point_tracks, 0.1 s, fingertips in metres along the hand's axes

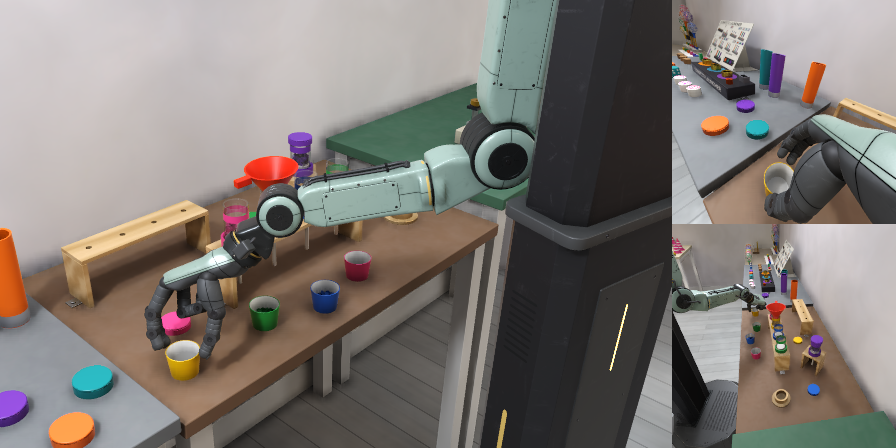R -241 186 1093, -15 99 7, -95 -16 25, 56, tips 19 17 149, 31 92 150, 9 93 150, -13 51 69. Camera 733, 2 -88 -47
0: (191.8, 266.5, 1.085)
1: (203.7, 346.5, 1.083)
2: (160.0, 336.6, 1.102)
3 thumb: (0.019, 0.017, 0.149)
4 index: (0.031, 0.092, 0.150)
5 middle: (0.009, 0.093, 0.150)
6 ring: (-0.013, 0.051, 0.069)

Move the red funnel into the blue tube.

0: (194.7, 237.9, 1.075)
1: (213.2, 319.5, 1.073)
2: (159.4, 307.2, 1.102)
3 thumb: (0.019, 0.007, 0.149)
4 index: (0.031, 0.104, 0.150)
5 middle: (0.009, 0.105, 0.150)
6 ring: (-0.013, 0.050, 0.075)
